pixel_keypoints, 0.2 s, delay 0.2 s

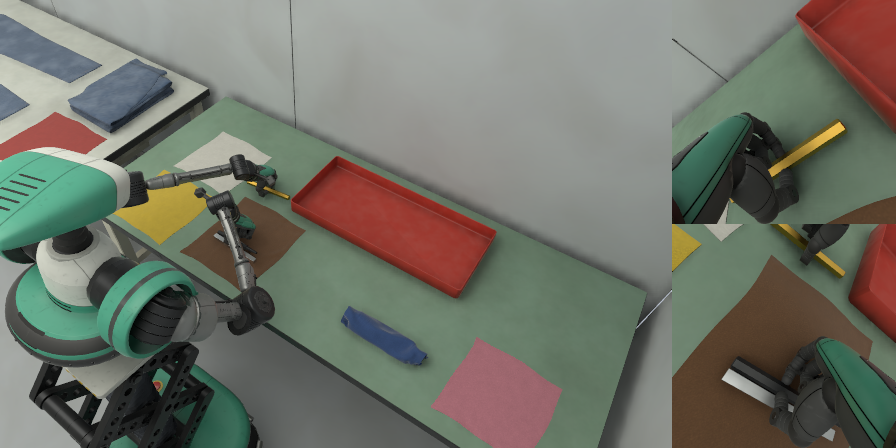R -320 58 1610, -23 82 53, 56 -33 76, 3, tips 18 33 107, 18 58 108, 6 45 63, -10 43 56, -22 42 51. L -237 -114 1780, 0 65 76, -48 67 -57, 5, tips 18 -32 106, 18 -60 108, 6 -44 66, -10 -40 59, -21 -40 54. Base. Camera 1274, 3 -65 -76

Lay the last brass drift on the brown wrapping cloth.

R403479500395529497402523502t500499500i500502500m500500500r500500500l500500500 L428413500431452502433448499t500493497i502510495m500500497r500499498l500499498 B500500500
